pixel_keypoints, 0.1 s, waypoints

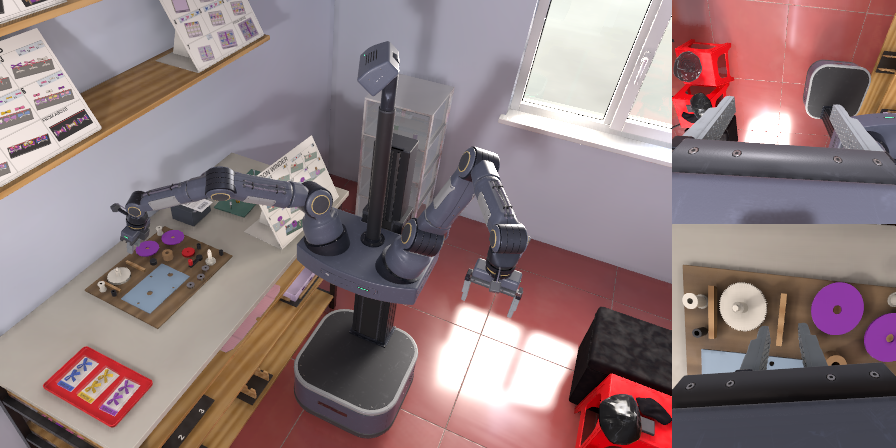R -727 81 1933, -33 66 68, 30 -61 74, 32. L 392 205 1393, -4 77 64, -89 -32 32, 110. Base. Camera 1441, 4 -77 -64

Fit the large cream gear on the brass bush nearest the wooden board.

R283510481277551481286537481 L660567500 B501500500
